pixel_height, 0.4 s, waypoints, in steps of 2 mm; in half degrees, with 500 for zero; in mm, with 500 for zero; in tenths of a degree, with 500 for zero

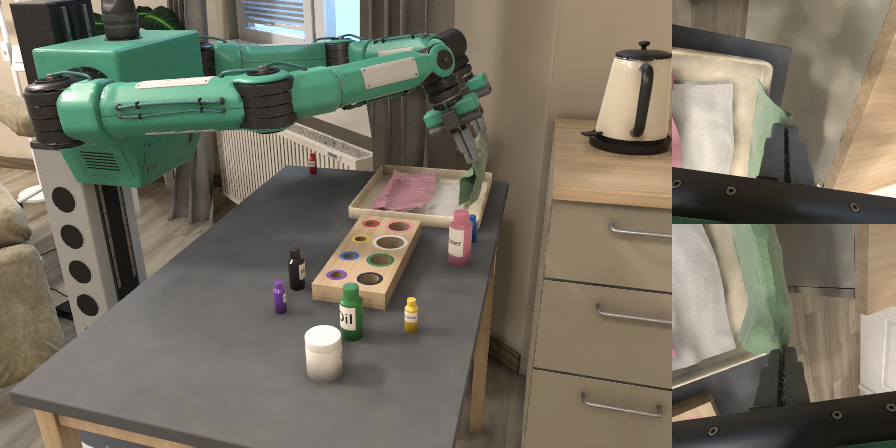R 271 403 1230, 41 90 -13, 86 -43 -27, 3. L 333 400 1432, 40 91 -13, 86 -42 -28, 2. Base. Camera 1355, -1 41 91, 100 4 0

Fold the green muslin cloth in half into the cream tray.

R467164466500500500502 L476136467500500500501 B500500500
